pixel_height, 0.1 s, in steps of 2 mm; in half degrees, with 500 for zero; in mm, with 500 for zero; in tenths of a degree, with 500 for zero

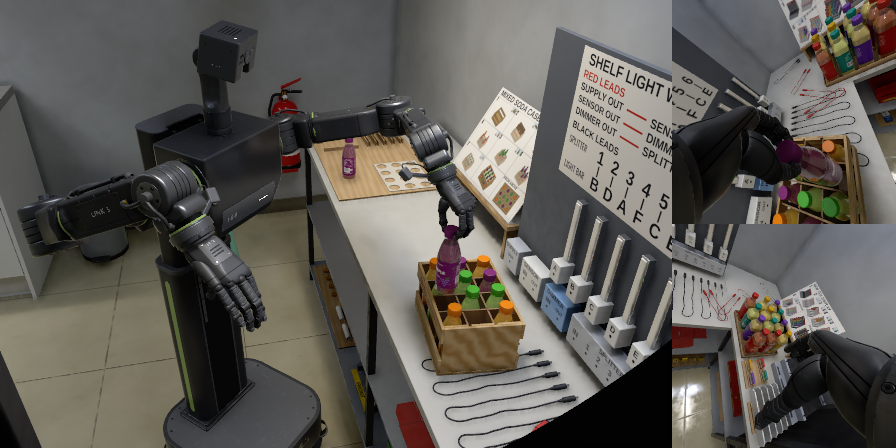R -157 555 671, 0 100 0, 83 0 -56, 81, tips 13 -10 103, 18 89 104, 3 90 105, -11 90 102, -24 88 86. L 248 670 1052, 1 100 0, -66 1 75, 23, tips 12 -18 104, 21 -54 105, 5 -53 106, -8 -36 47, -18 -35 42. Base. Camera 1806, 0 52 85, 100 1 0

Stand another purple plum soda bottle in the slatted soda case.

R234304626500500500500t500500500 L452233565499500500485t503486497i499507498m500507497r500500500l500500500 B500500500
